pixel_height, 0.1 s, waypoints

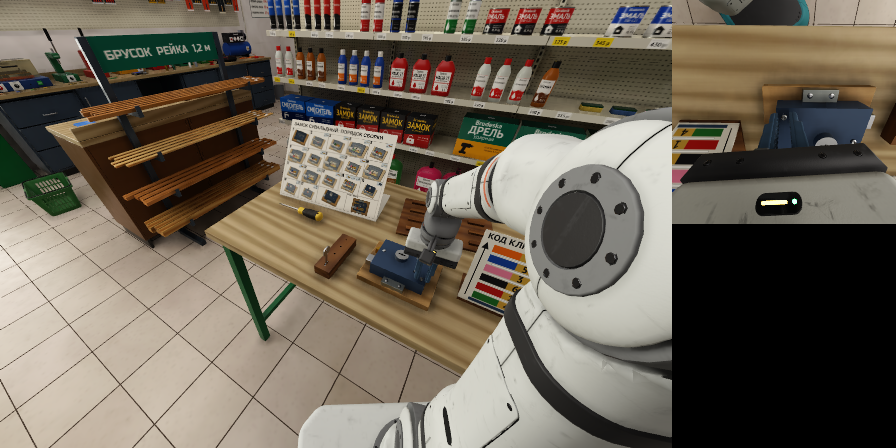R 213 482 385, 0 100 0, -90 0 43, 15. Base. Camera 563, 0 64 77, 100 0 0

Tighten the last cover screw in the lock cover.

R421275076501501500500 B499500500
